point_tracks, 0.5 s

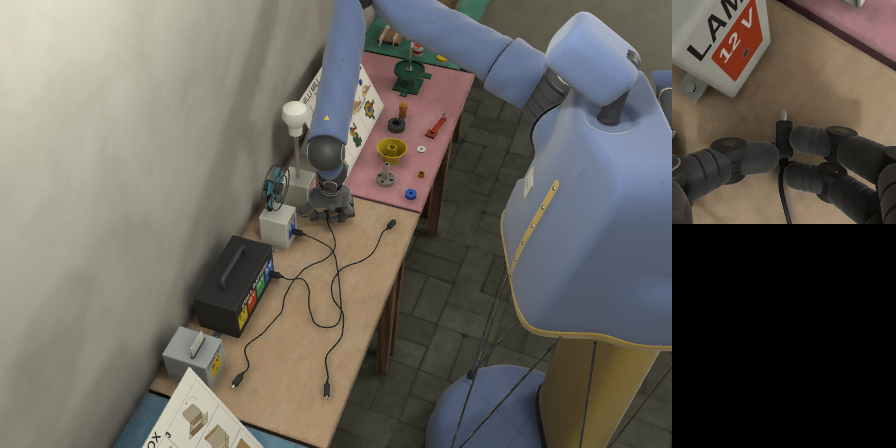R -25 -20 2044, -5 41 91, 99 -10 11, 5, tips 0 -15 159, 15 14 161, -15 11 160. Base. Camera 1501, 0 -69 -73
0: (328.2, 196.9, 1.935)
1: (321.7, 216.2, 2.043)
2: (330.7, 215.3, 2.046)
3: (0.000, -0.015, 0.159)
4: (0.015, 0.014, 0.161)
5: (-0.015, 0.011, 0.160)
base: (0.000, 0.000, 0.000)

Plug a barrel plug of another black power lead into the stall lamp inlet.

0: (338.5, 189.6, 1.915)
1: (326.8, 208.7, 2.021)
2: (333.2, 206.3, 2.027)
3: (0.000, -0.005, 0.153)
4: (0.015, 0.003, 0.155)
5: (-0.015, 0.003, 0.156)
